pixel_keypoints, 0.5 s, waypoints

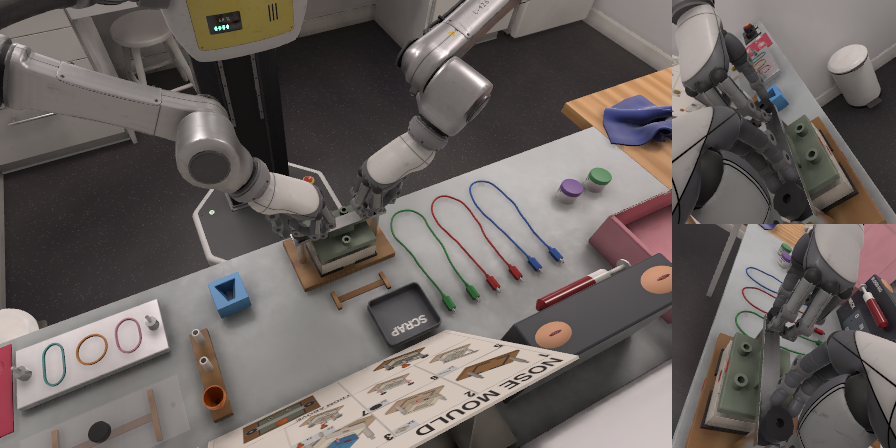R -63 11 734, -3 59 81, 100 -4 6, 34, tips 15 26 134, 26 75 136, 7 76 135, -11 44 71. L 76 -40 775, -1 60 80, 88 -38 29, 34, tips 14 -25 134, 26 -75 135, 7 -76 135, -11 -44 71. Base. Camera 716, 1 -59 -81

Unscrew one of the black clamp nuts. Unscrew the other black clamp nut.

R458438502452492521474523483t499500500i500500500m500499500r500500500 L547393498556473481524459517t500500500r500500500 B500500500
